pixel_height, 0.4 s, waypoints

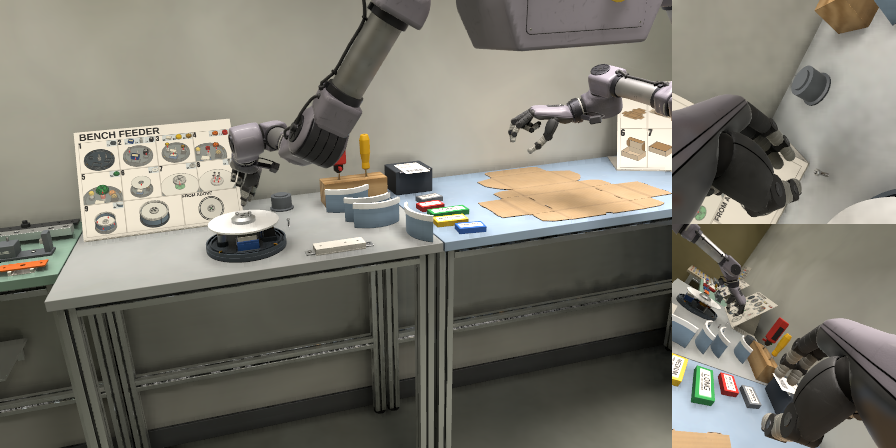R 480 325 1470, -55 83 12, -81 -56 18, 40, tips 15 19 124, 23 74 126, 5 75 125, -11 40 66, -27 38 60. L -263 422 1413, -32 94 12, -11 9 -99, 19, tips 15 -30 124, 22 -64 125, 5 -64 125, -11 -40 66, -27 -38 59. Base. Camera 503, -2 34 94, 100 6 0

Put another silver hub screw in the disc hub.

R522142177500500500501t500499500i500500500m500500500r500500499l500500500 L247205056500500501501t500501501i500500500m500500500r500500500l500500500 B500500500
